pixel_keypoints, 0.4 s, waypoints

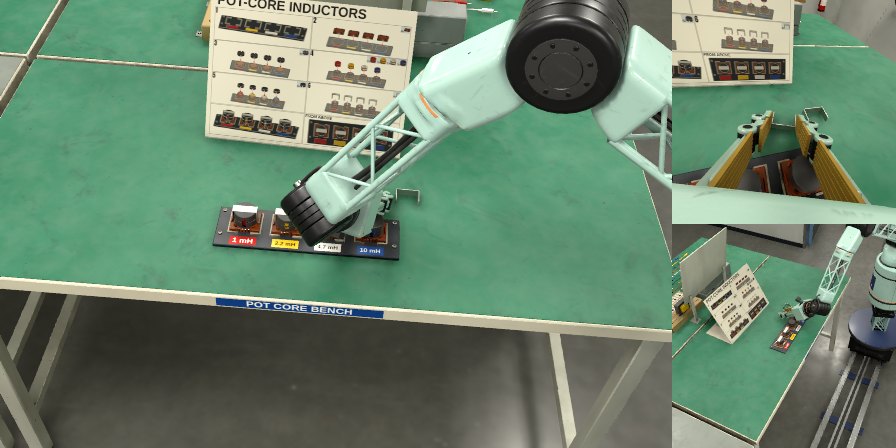R 64 -56 1478, 28 -10 95, 92 31 -23, 48. Base. Camera 1065, 5 -68 -73

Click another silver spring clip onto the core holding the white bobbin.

R517460498519448497544460499
